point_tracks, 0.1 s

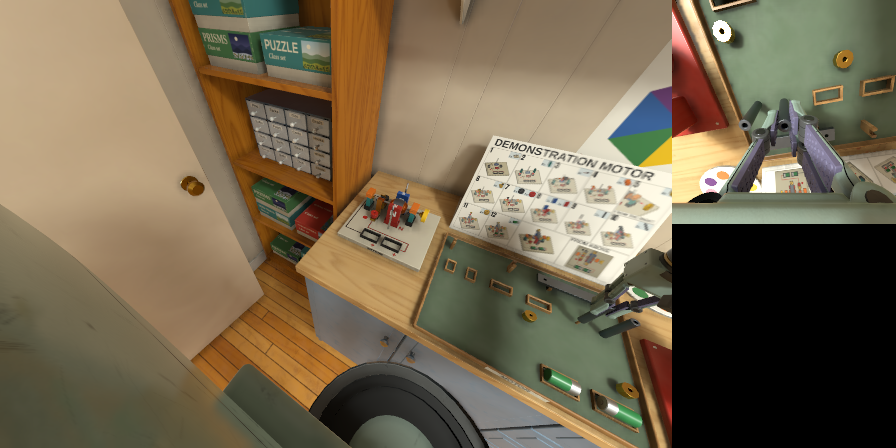R 579 177 477, -1 70 72, -73 -49 47, 13. Base. Camera 561, 0 -69 -72
0: (667.5, 276.7, 0.390)
1: (617.4, 311.6, 0.469)
2: (597.0, 301.1, 0.484)
base: (0.000, 0.000, 0.000)

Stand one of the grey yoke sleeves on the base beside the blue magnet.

0: (687.8, 259.7, 0.364)
1: (629.0, 298.5, 0.444)
2: (611.1, 289.9, 0.457)
